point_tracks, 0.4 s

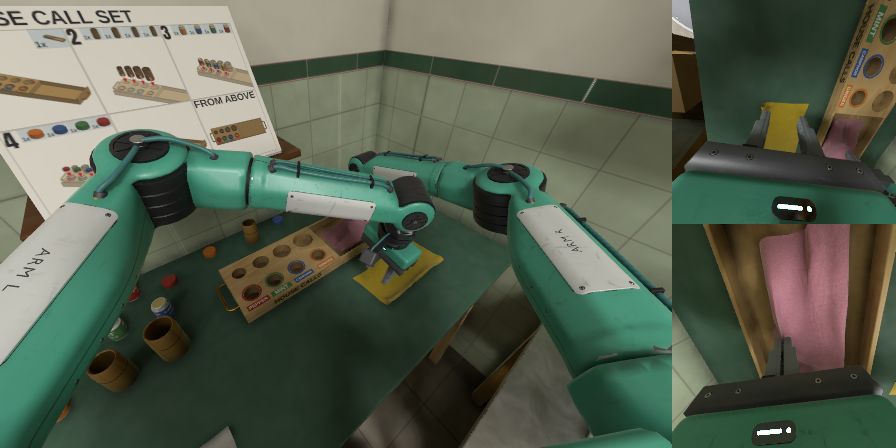R 54 -28 878, -13 65 75, 62 64 -45, 2. L 96 105 580, -11 67 74, -62 -63 47, 40. Base. Head -8 40. Camera 1415, 0 -76 -65
0: (357.7, 188.6, 0.788)
1: (348.9, 212.9, 0.882)
2: (353.0, 216.9, 0.873)
10: (392.5, 236.1, 0.492)
11: (368.6, 260.4, 0.594)
12: (387.2, 279.4, 0.566)
base: (0.000, 0.000, 0.000)
head: (-0.139, 0.698)

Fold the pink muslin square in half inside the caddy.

0: (357.5, 190.4, 0.792)
1: (349.1, 214.8, 0.886)
2: (352.9, 218.5, 0.877)
